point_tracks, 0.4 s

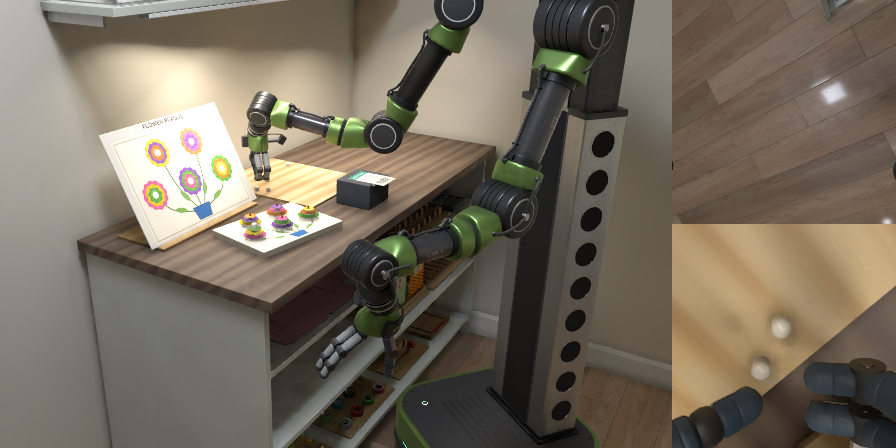R -227 -134 2097, 0 93 38, 36 36 -86, 21, tips 0 -20 129, 12 19 131, -12 18 131. L 40 275 1347, -35 87 35, 86 14 50, 126, tips 0 75 145, 12 -74 147, -12 -74 147. Base. Camera 1538, 1 -92 -39
0: (256.4, 138.1, 2.051)
1: (256.1, 175.5, 2.114)
2: (259.8, 179.7, 2.079)
3: (0.000, -0.020, 0.129)
4: (0.012, 0.019, 0.131)
5: (-0.012, 0.018, 0.131)
10: (379.3, 316.2, 1.305)
11: (387.5, 369.8, 1.384)
12: (322.6, 366.7, 1.311)
13: (0.000, 0.075, 0.145)
14: (0.012, -0.074, 0.147)
15: (-0.012, -0.074, 0.147)
base: (0.000, 0.000, 0.000)

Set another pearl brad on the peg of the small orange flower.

0: (254.0, 144.3, 2.077)
1: (253.6, 181.0, 2.140)
2: (257.0, 185.3, 2.105)
